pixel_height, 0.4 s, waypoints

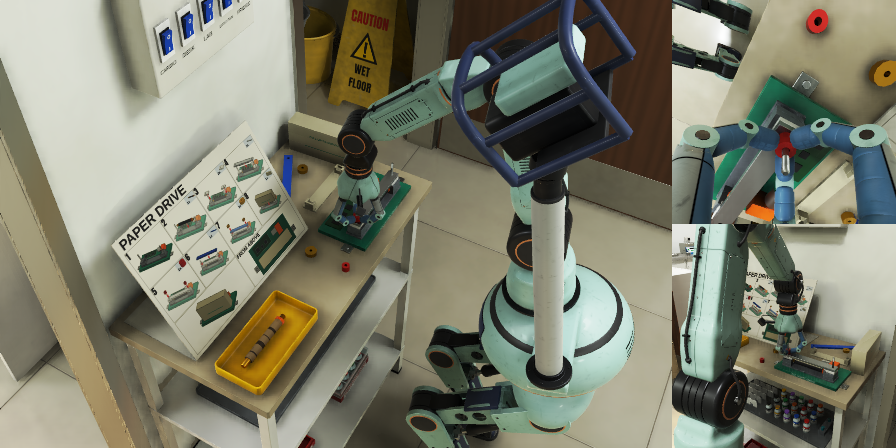R 44 1215 1173, 0 100 0, -88 0 47, 13, tips 0 -13 131, 13 7 132, -12 8 131. Base. Camera 1272, 0 72 69, 100 0 0

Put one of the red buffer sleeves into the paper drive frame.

R357218058500500500499t500499500i501500500m499500500
